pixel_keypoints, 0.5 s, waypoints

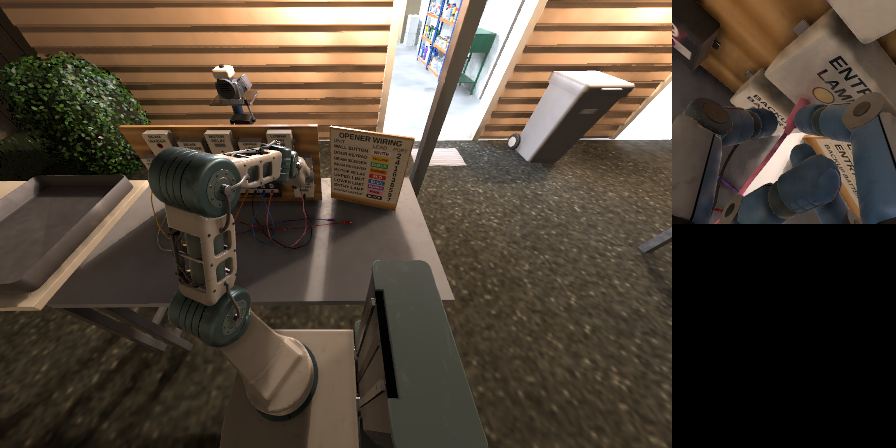R -144 -183 872, 0 -6 100, 100 1 0, 22, tips 0 -20 157, 25 0 157, 0 20 157, 24 0 99. Base. Head -90 48. Camera 727, 0 -67 -74

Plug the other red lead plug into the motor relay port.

R457433404465448418473451410t500499500i500500500m500500500r500500500 B500500500 E500500
